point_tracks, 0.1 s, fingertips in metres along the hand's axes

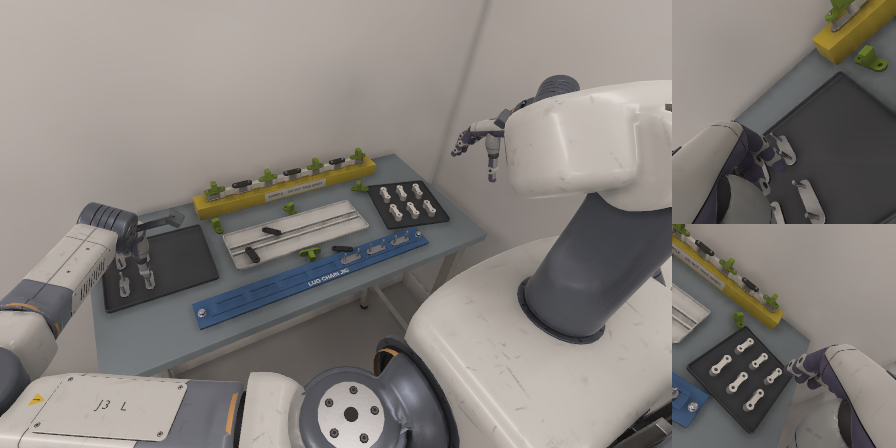R 323 -141 879, -8 74 67, -49 -61 62, 96, tips 15 -12 123, 21 106 124, 4 106 125, -13 107 122, -28 104 102. L -414 82 813, -7 74 66, 41 63 -66, 34, tips 15 -13 125, 15 -81 126, 6 -43 74, -10 -40 66, -21 -39 59. Base. Camera 712, 8 -74 -67
0: (491.0, 115.0, 0.799)
1: (491.3, 175.9, 0.843)
2: (455.7, 150.6, 0.915)
3 thumb: (0.015, -0.012, 0.123)
4 index: (0.021, 0.106, 0.124)
5 middle: (0.004, 0.106, 0.125)
6 ring: (-0.013, 0.107, 0.122)
7 little: (-0.028, 0.104, 0.102)
10: (127.7, 219.1, 0.733)
11: (145.1, 269.5, 0.795)
12: (143.1, 252.2, 0.830)
13 thumb: (0.015, -0.013, 0.125)
14 index: (0.015, -0.081, 0.126)
15 middle: (0.006, -0.043, 0.074)
16 ring: (-0.010, -0.040, 0.066)
17 little: (-0.021, -0.039, 0.059)
base: (0.000, 0.000, 0.000)

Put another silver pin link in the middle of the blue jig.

0: (491.1, 115.0, 0.799)
1: (491.3, 176.0, 0.843)
2: (455.7, 150.6, 0.915)
10: (127.3, 225.1, 0.742)
11: (144.5, 274.2, 0.805)
12: (141.9, 256.9, 0.840)
17 little: (-0.022, -0.040, 0.059)
